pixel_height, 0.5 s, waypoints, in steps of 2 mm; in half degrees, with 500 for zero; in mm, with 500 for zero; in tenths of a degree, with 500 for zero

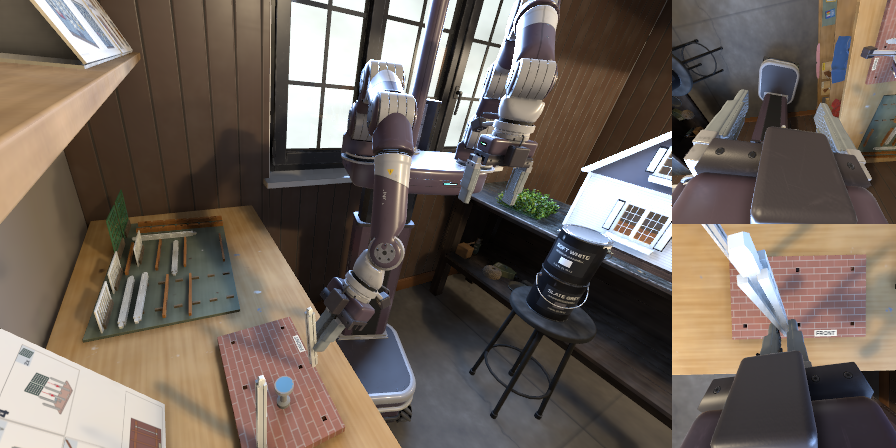R 18 481 421, -50 83 -26, -58 -10 81, 13. L 344 205 589, 0 100 0, -99 0 -14, 94. Base. Camera 1448, 5 46 89, 99 -11 0

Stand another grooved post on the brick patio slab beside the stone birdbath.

R339380478480514514487 L487196622500500500500 B500500500
